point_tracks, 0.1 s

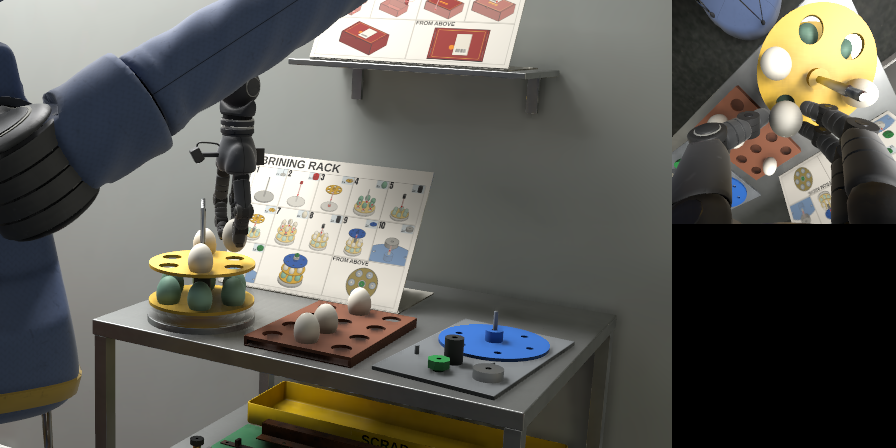R -183 13 1833, -4 98 20, -32 -21 92, 37, tips 0 -30 176, 15 30 178, -15 29 178. Base. Camera 1358, 4 -98 -20
0: (235.6, 164.8, 1.809)
1: (237.7, 233.7, 1.807)
2: (230.6, 227.0, 1.860)
3: (0.000, -0.030, 0.176)
4: (0.015, 0.030, 0.178)
5: (-0.015, 0.029, 0.178)
base: (0.000, 0.000, 0.000)

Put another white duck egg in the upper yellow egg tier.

0: (234.9, 177.6, 1.814)
1: (236.0, 245.3, 1.819)
2: (230.7, 240.2, 1.858)
3: (0.000, -0.024, 0.175)
4: (0.015, 0.026, 0.177)
5: (-0.015, 0.023, 0.177)
